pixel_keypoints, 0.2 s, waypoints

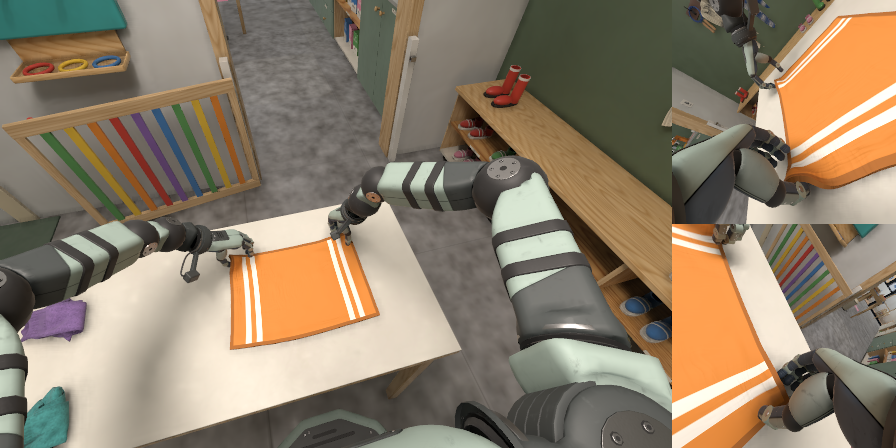R 15 34 814, 11 73 67, -56 -51 65, 40, tips 13 13 105, 18 65 105, 3 66 105, -10 66 102. L -249 88 771, 3 59 81, -83 46 -31, 41, tips 13 -13 105, 18 -67 105, 4 -67 105, -11 -66 102. Base. Head -15 52. Camera 693, 0 -61 -79

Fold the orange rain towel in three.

R500465501t500500500i500500499m500500500r500500500 L386510499392558501411542498t500500500i500501500m500501500r499501500 B500500500
